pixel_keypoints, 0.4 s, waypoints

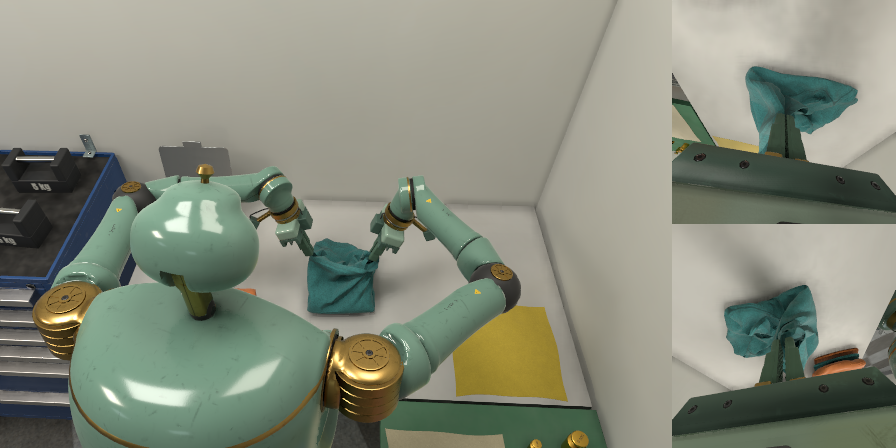R 94 73 1267, -35 66 66, -7 68 -73, 6. L -69 64 1283, 36 71 61, 13 -69 72, 1. Base. Camera 1131, -1 -68 -74

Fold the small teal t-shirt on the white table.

R557484549537524547537539544 L455477549474524543474531548 B500500500
